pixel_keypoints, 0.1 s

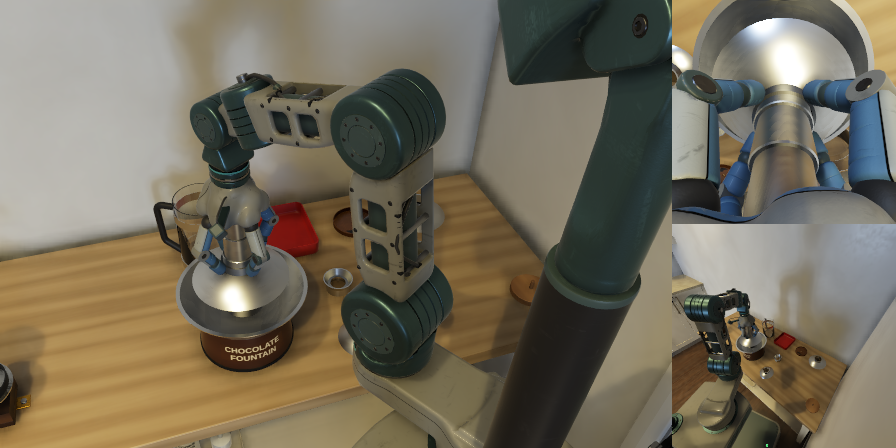R -161 52 1029, -2 76 65, -65 -50 57, 54, tips 0 -36 157, 36 0 157, 0 37 157, -37 0 157. Camera 914, 2 -76 -65

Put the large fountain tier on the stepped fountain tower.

R396462502413561506393532498t500511497i482501493m500481494r518501493
